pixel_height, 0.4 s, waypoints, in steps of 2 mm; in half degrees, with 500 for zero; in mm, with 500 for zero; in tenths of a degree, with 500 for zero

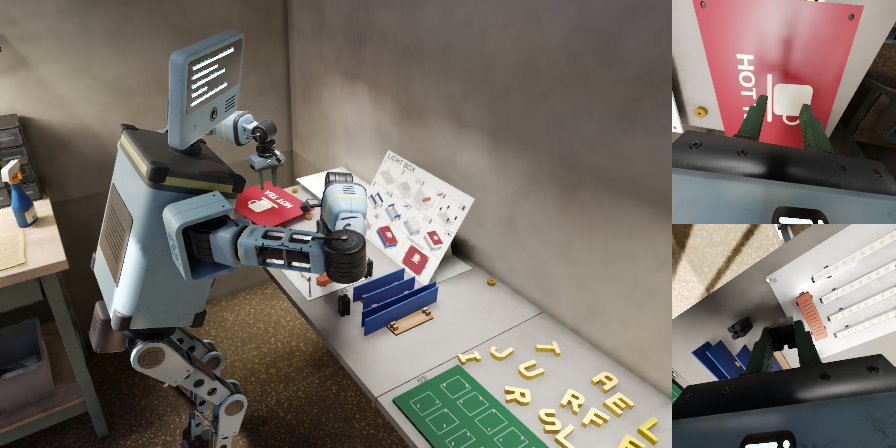R -15 831 1237, -13 99 -8, -28 4 96, 26. L -247 853 1703, 0 100 0, -85 0 -53, 41. Base. Camera 1842, 0 51 86, 100 -1 0

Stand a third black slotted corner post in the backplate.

R309257503499472513474 L267184495500500500500 B500500500
